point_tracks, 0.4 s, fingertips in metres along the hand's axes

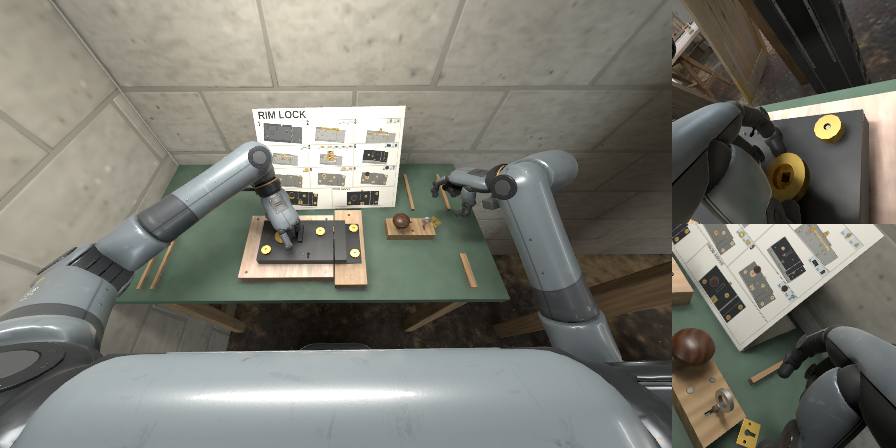R 304 -58 608, 0 54 84, -45 -75 48, 40, tips 17 8 118, 27 86 121, 6 44 75, -13 41 67. L -142 35 627, -1 56 83, -61 -66 43, 25, tips 17 -18 108, 27 -75 109, 6 -45 64, -14 -42 56. Base. Camera 1454, 0 -55 -84
0: (469.6, 168.9, 0.507)
1: (455.0, 209.7, 0.593)
2: (439.6, 194.1, 0.622)
3 thumb: (0.017, 0.008, 0.118)
4 index: (0.027, 0.086, 0.121)
5 middle: (0.006, 0.044, 0.075)
6 ring: (-0.013, 0.041, 0.067)
10: (275.1, 209.4, 0.527)
11: (280.0, 230.0, 0.636)
12: (288.4, 241.1, 0.617)
13 thumb: (0.017, -0.018, 0.108)
14 index: (0.027, -0.075, 0.109)
15 middle: (0.006, -0.045, 0.064)
16 ring: (-0.014, -0.042, 0.056)
base: (0.000, 0.000, 0.000)

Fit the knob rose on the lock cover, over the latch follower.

0: (460.9, 184.5, 0.573)
1: (446.3, 216.5, 0.665)
2: (437.1, 206.6, 0.684)
3 thumb: (0.018, 0.023, 0.107)
4 index: (0.027, 0.070, 0.110)
5 middle: (0.006, 0.044, 0.073)
6 ring: (-0.013, 0.041, 0.065)
10: (275.2, 209.5, 0.528)
11: (279.9, 229.9, 0.637)
12: (288.6, 241.4, 0.617)
13 thumb: (0.017, -0.017, 0.108)
14 index: (0.026, -0.076, 0.109)
16 ring: (-0.013, -0.043, 0.056)
